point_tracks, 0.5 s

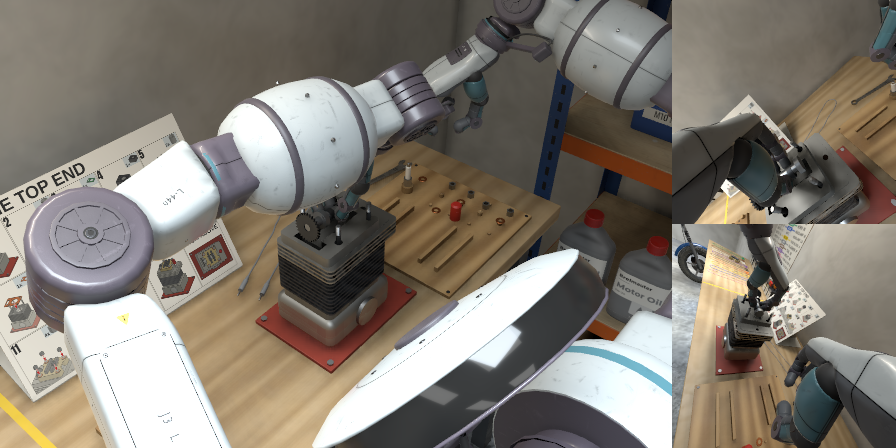R 188 -158 1326, 1 76 65, -99 10 -11, 13, tips 24 34 133, 26 82 135, 9 54 93. L -2 -26 1174, -8 83 55, 73 43 -54, 11, tips 22 -45 152, 29 -75 154, 6 -77 154. Base. Camera 1786, -1 -76 -65
0: (450.2, 69.6, 1.247)
1: (453.2, 130.5, 1.328)
2: (434.4, 132.2, 1.324)
3: (0.024, 0.034, 0.133)
4: (0.026, 0.082, 0.135)
5: (0.009, 0.054, 0.093)
10: (340.5, 135.7, 1.108)
11: (340.9, 210.0, 1.166)
12: (326.2, 201.5, 1.183)
13: (0.022, -0.045, 0.152)
14: (0.029, -0.075, 0.154)
15: (0.006, -0.077, 0.154)
base: (0.000, 0.000, 0.000)

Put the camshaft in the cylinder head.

0: (450.2, 69.6, 1.247)
1: (453.3, 130.5, 1.328)
2: (434.2, 132.2, 1.324)
4: (0.026, 0.083, 0.135)
10: (340.4, 139.4, 1.112)
11: (338.2, 211.8, 1.173)
12: (328.7, 206.3, 1.184)
13: (0.026, -0.070, 0.142)
14: (0.029, -0.057, 0.147)
15: (0.007, -0.067, 0.150)
